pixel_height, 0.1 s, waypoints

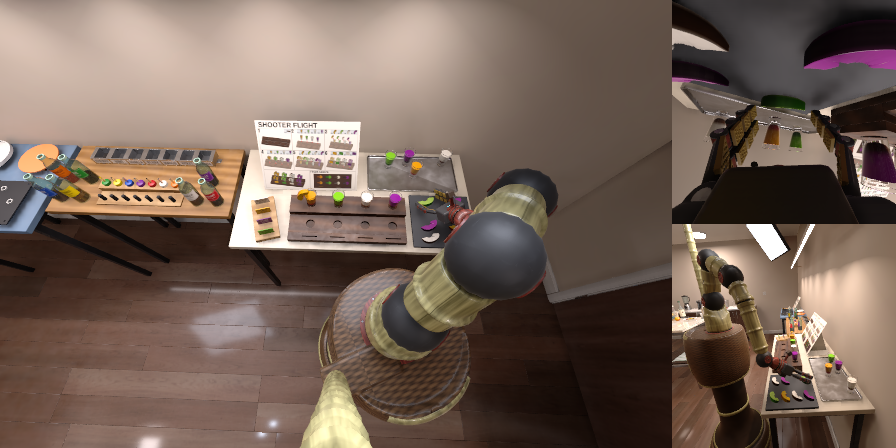R 395 973 590, -27 62 74, -88 15 -44, 86. Camera 1019, 0 90 44, 100 0 0

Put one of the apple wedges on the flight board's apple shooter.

R427199043500499501500
